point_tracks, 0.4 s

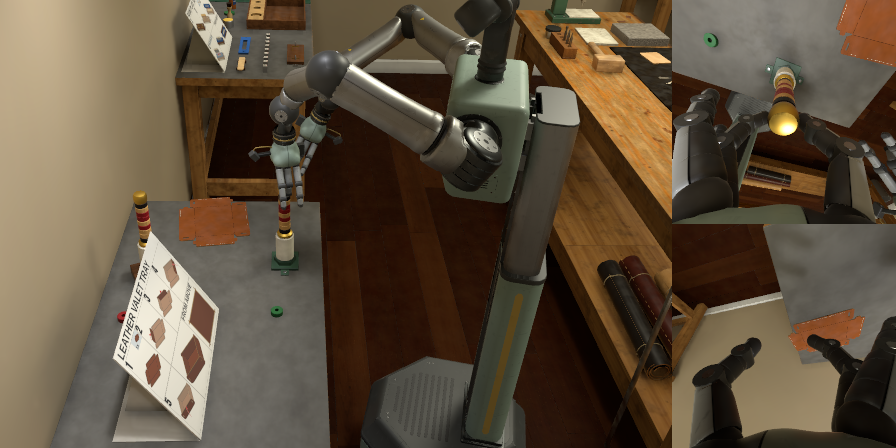R -118 -216 2179, -44 70 57, -12 58 -81, 53, tips 0 -36 145, 23 103 129, 0 35 146, -23 101 131. L -140 -99 1881, -4 81 58, -30 -56 77, 29, tips 0 23 144, 23 -78 145, 0 -23 146, -23 -78 145. Base. Camera 1291, 4 -81 -59
0: (313.8, 125.4, 2.111)
1: (299.6, 149.1, 2.209)
2: (295.8, 160.7, 2.150)
3: (0.000, -0.036, 0.145)
4: (0.023, 0.103, 0.129)
5: (0.000, 0.035, 0.146)
6: (-0.023, 0.101, 0.131)
10: (283.5, 148.3, 1.812)
11: (281.5, 182.1, 1.900)
12: (285.9, 191.5, 1.863)
13: (0.000, 0.023, 0.144)
14: (0.023, -0.078, 0.145)
15: (0.000, -0.023, 0.146)
16: (-0.023, -0.078, 0.145)
base: (0.000, 0.000, 0.000)

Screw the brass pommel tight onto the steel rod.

0: (313.9, 125.4, 2.111)
1: (299.7, 149.0, 2.209)
2: (295.9, 160.8, 2.149)
6: (-0.023, 0.104, 0.129)
10: (282.9, 148.2, 1.811)
11: (286.9, 184.0, 1.893)
12: (279.4, 189.4, 1.869)
13: (0.000, -0.001, 0.134)
14: (0.023, -0.079, 0.145)
15: (0.000, 0.013, 0.129)
16: (-0.023, -0.077, 0.145)
